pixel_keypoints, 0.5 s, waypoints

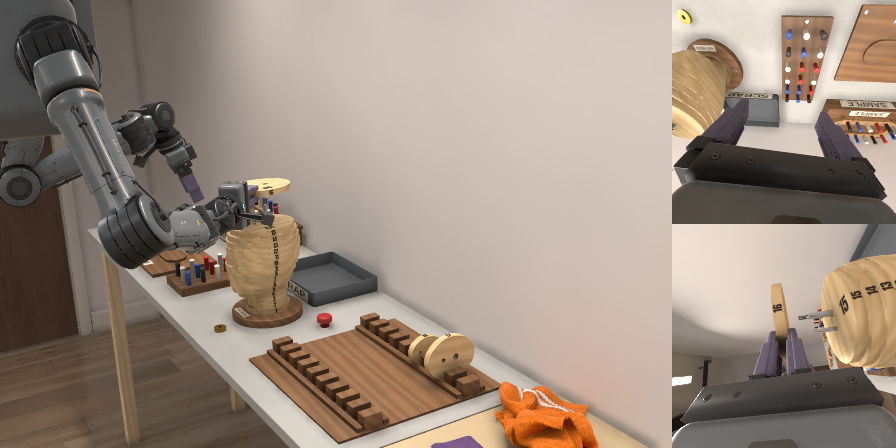R -189 -67 1908, 27 -29 92, 5 96 28, 13. L -358 -82 2152, 36 85 39, -33 -27 90, 94. Base. Camera 818, -4 -95 -30

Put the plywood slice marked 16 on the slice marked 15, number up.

R393478506414449506415461504 L337387500353442500362458500 B500500500
